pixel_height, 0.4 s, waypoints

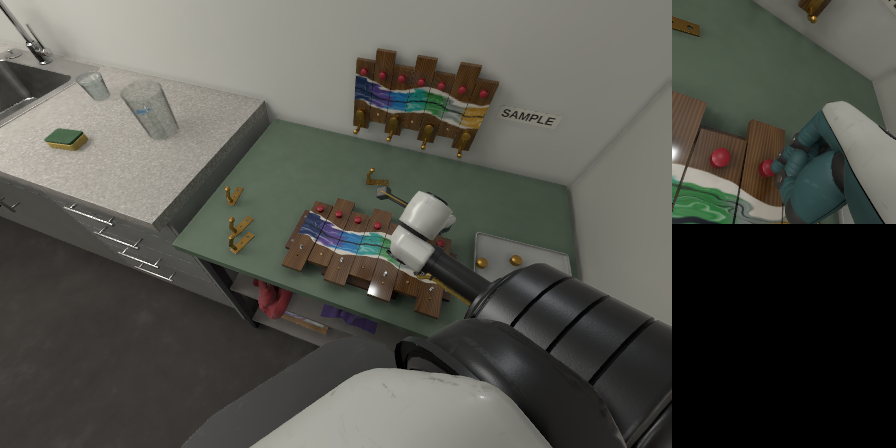R 216 616 418, 0 100 0, 62 0 79, 0, tips 21 44 80, 17 48 125, 6 44 74, -10 40 66, -22 39 60. Base. Head -31 54. Camera 685, 0 81 59, 100 0 0

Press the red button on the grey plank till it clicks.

R421236053500504500500t500500500i499499500m500500500r500500500l500500501 B500500500
